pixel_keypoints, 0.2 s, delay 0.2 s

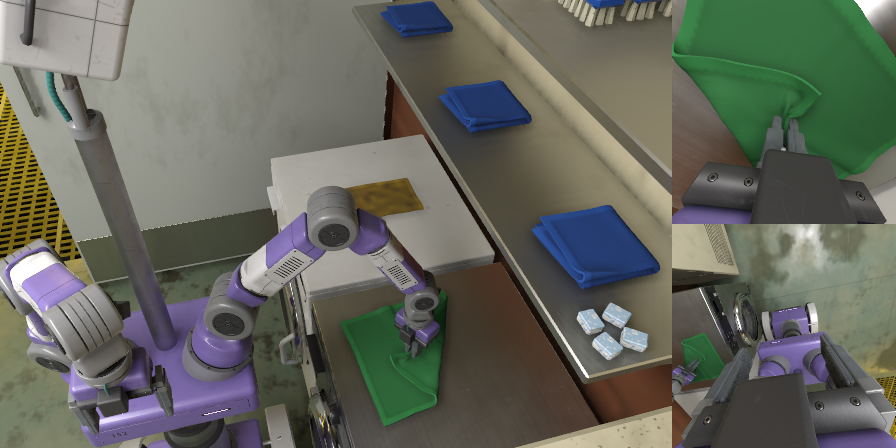R -297 274 848, 0 71 70, -97 18 -17, 94. L 189 305 1426, 1 72 70, -72 -47 50, 8. Camera 2091, 0 -71 -70

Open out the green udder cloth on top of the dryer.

R273714500 L581642499573683498581690501
